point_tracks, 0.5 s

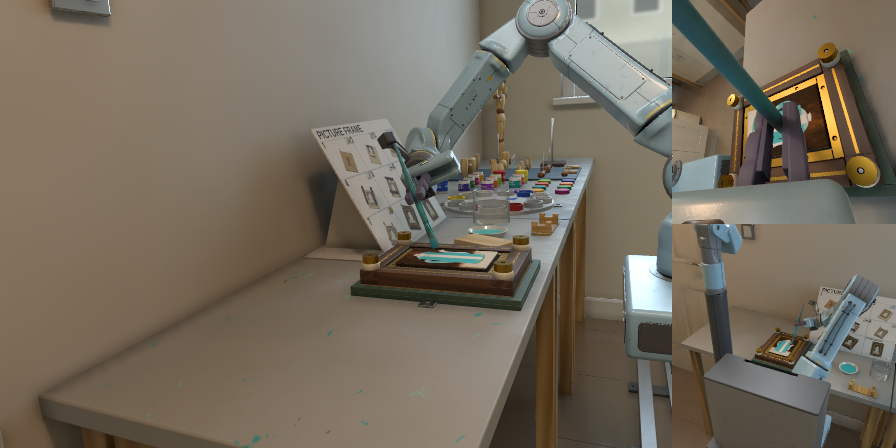R 136 -48 995, -26 55 -80, -80 34 49, 9. Base. Camera 304, -7 -98 -20
0: (421.0, 164.4, 1.091)
1: (419.1, 192.7, 0.988)
2: (404.7, 198.7, 1.002)
base: (0.000, 0.000, 0.000)

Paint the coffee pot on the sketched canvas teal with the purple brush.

0: (426.3, 166.9, 1.096)
1: (422.8, 196.2, 0.995)
2: (413.0, 200.3, 1.005)
